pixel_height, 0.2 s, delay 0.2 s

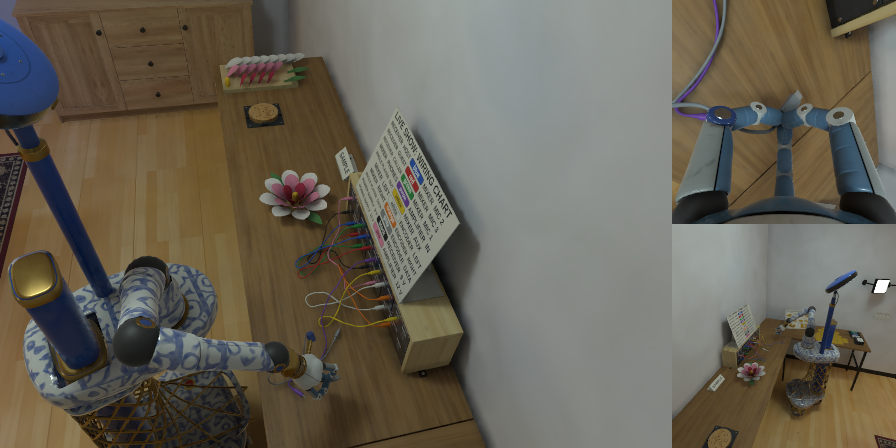R 47 1321 621, 54 82 17, 65 -29 -70, 1, tips 0 -10 133, 5 2 131, -8 6 133. Base. Camera 1430, 4 74 67, 100 -5 0

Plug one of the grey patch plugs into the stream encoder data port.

R332378116500501498499t500507495i492496495m510493492 B500500500
